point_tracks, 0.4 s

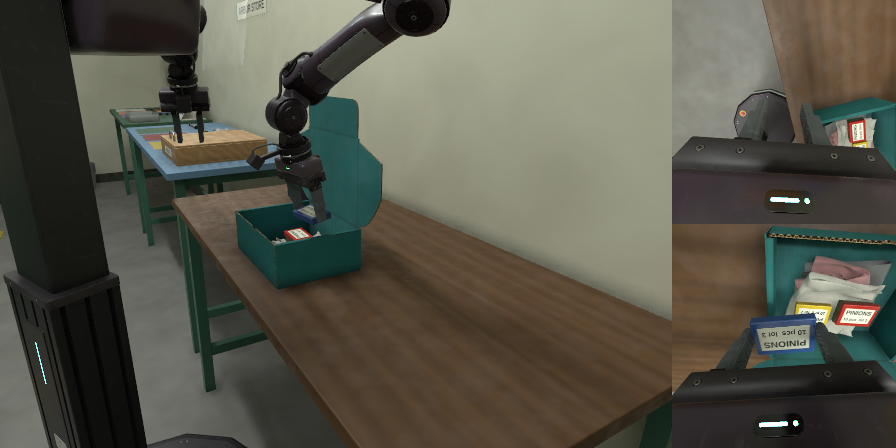R -56 -28 967, 19 87 45, -60 -26 75, 75. L -364 -217 1142, -4 85 53, 98 -6 16, 40. Base. Camera 446, 0 -94 -33
0: (295.7, 156.9, 0.913)
1: (321.3, 215.4, 0.932)
2: (296.4, 204.8, 1.003)
10: (183.0, 88.2, 1.078)
11: (202.1, 136.0, 1.147)
12: (177.1, 136.7, 1.137)
base: (0.000, 0.000, 0.000)

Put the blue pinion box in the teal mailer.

0: (290.6, 166.5, 0.983)
1: (313.1, 221.3, 0.997)
2: (296.3, 210.5, 1.071)
10: (182.8, 88.3, 1.079)
11: (201.9, 136.1, 1.147)
12: (176.9, 136.8, 1.137)
